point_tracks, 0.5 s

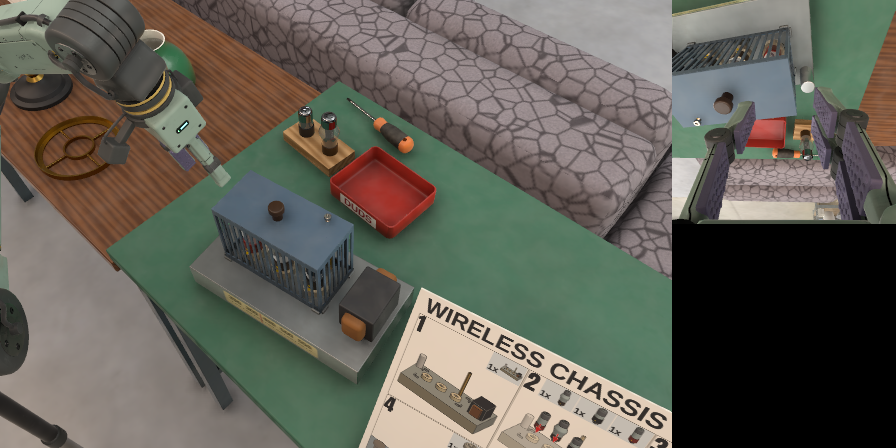R -177 -82 755, 22 42 88, -72 -54 43, 50. Base. Camera 833, -2 -59 -81
0: (159.8, 109.2, 0.649)
1: (220.0, 175.5, 0.740)
2: (187.8, 149.8, 0.770)
base: (0.000, 0.000, 0.000)

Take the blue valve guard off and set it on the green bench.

0: (165.1, 137.2, 0.645)
1: (212.8, 200.7, 0.744)
2: (225.3, 152.2, 0.761)
